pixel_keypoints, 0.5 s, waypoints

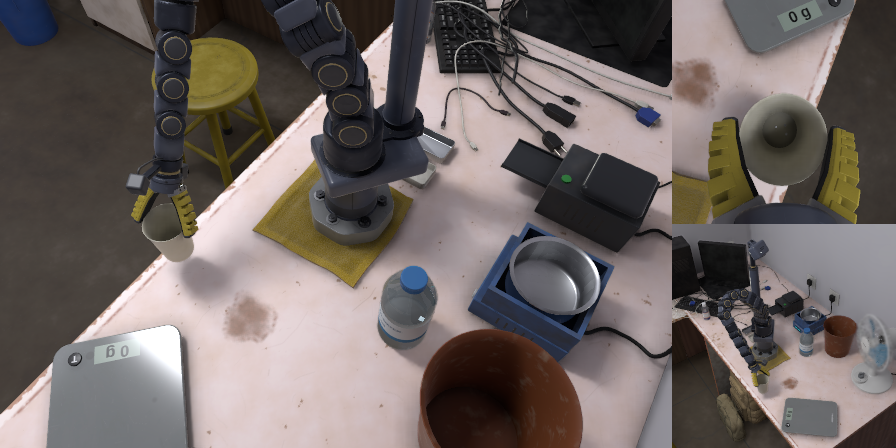R -285 -3 872, -18 89 42, -95 -27 18, 66. Camera 872, -1 -54 -84

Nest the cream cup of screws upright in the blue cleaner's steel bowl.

R351412323399524346342541316
